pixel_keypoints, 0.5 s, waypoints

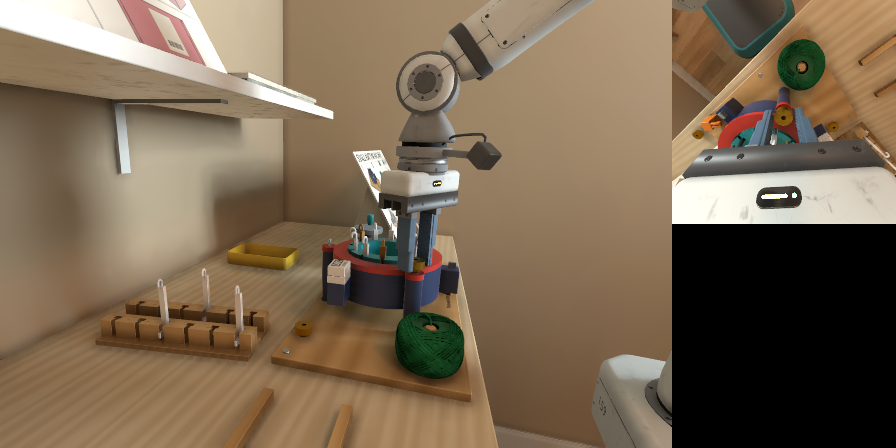R 109 48 491, -3 97 23, -76 13 -64, 31. Base. Camera 1060, 3 -98 -22

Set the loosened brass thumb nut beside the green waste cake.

R585420500598555445561547556
